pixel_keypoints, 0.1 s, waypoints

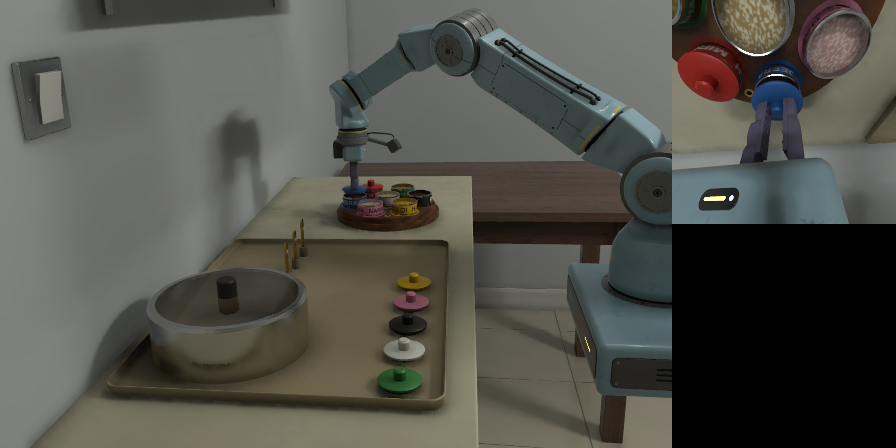R 41 -91 1522, 4 95 29, -7 30 -95, 15. Base. Camera 457, -5 -95 -30

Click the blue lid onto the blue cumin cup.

R516373505519452500518455509 B500499500
